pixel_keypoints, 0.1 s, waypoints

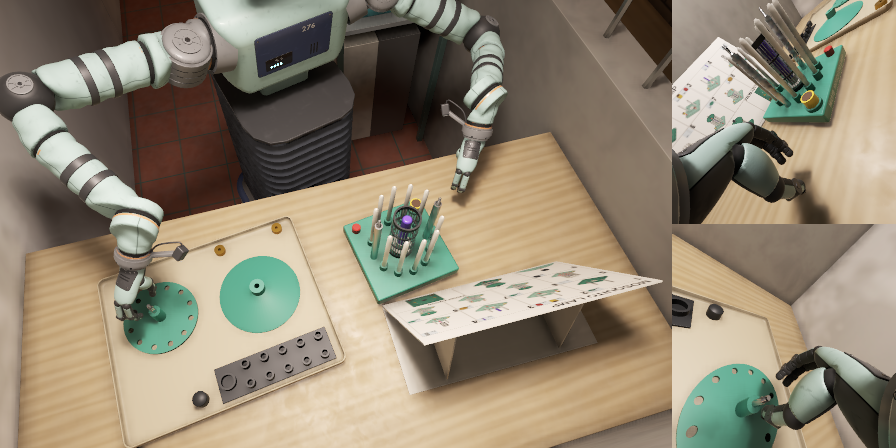R -382 158 927, 0 46 89, -48 78 -40, 35, tips 13 16 104, 20 63 105, 6 63 105. L 290 -107 1112, 1 47 88, 19 -87 46, 30, tips 12 -18 105, 20 -61 106, 5 -61 105. Base. Camera 1000, -1 -46 -89

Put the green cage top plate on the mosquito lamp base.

R289590525320605521306635524t500500500i500501500m500500500 L632386500620417502619447499t500500500i500500500m500500500 B500501500
